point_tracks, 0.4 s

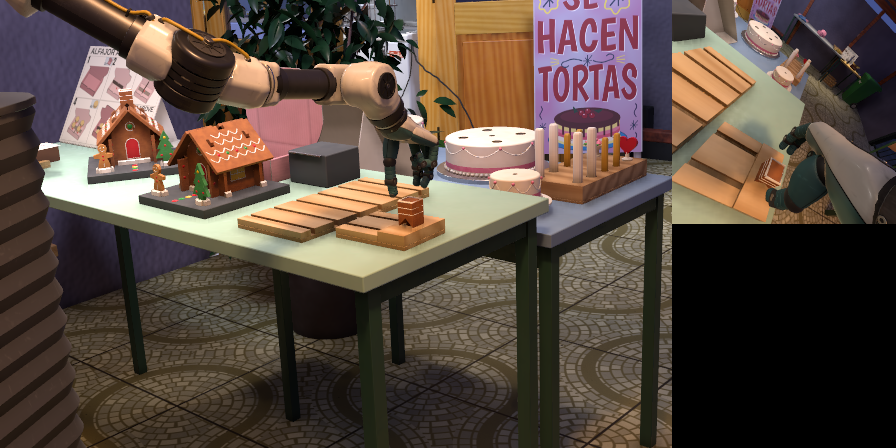R 126 -70 1725, 5 95 31, 69 -25 67, 59, tips 15 10 125, 24 83 125, 6 83 125, -10 40 66, -22 39 59. Base. Camera 536, -7 -96 -29
0: (404.5, 116.8, 1.688)
1: (391.6, 188.5, 1.698)
2: (420.1, 178.4, 1.751)
3: (0.015, 0.010, 0.125)
4: (0.024, 0.083, 0.125)
5: (0.006, 0.083, 0.125)
6: (-0.010, 0.040, 0.066)
7: (-0.022, 0.039, 0.059)
base: (0.000, 0.000, 0.000)

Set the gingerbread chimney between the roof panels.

0: (406.4, 117.1, 1.689)
1: (395.6, 189.0, 1.696)
2: (422.7, 178.7, 1.751)
3: (0.015, 0.011, 0.124)
5: (0.006, 0.084, 0.125)
7: (-0.021, 0.038, 0.058)
